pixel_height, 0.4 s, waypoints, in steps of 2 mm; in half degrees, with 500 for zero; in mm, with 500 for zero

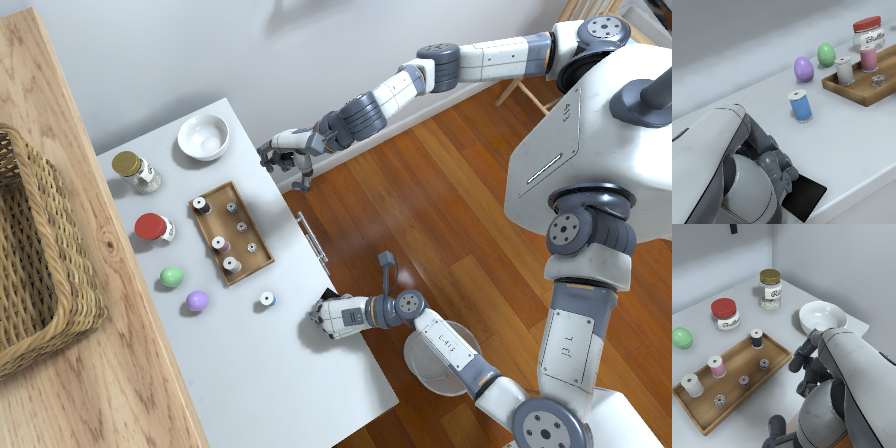R -113 601 292, -31 84 -44, -82 0 58, 30, tips 16 16 107, 16 78 107, 6 44 74, -10 40 66, -22 39 59. L -43 772 71, -45 86 22, 87 37 33, 0, tips 21 -44 80, 18 -43 122, 6 -43 75, -10 -40 66, -22 -38 60. Camera 1607, -1 95 32, 100 1 0

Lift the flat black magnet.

R280181502500500499501t500500500i500500500m500500500r500500500l500500500 L319304407500500497500t500500500i499494503m500500501r500500501l500500500
